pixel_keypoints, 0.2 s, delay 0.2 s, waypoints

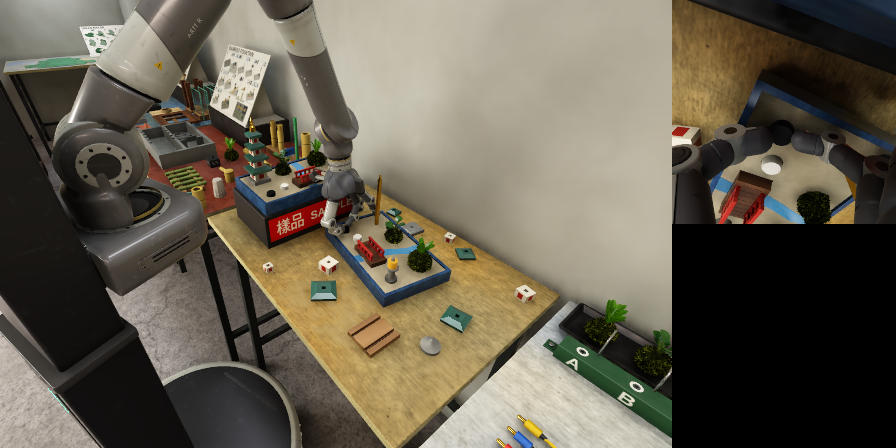R 26 10 945, 9 86 50, 62 -44 65, 16, tips 0 -22 158, 30 113 167, 0 17 160, -30 111 168. Base. Camera 581, 0 -83 -56

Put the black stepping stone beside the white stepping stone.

R505447502504510499513499505t500499500i500501500m500501500r500501500 B500500499
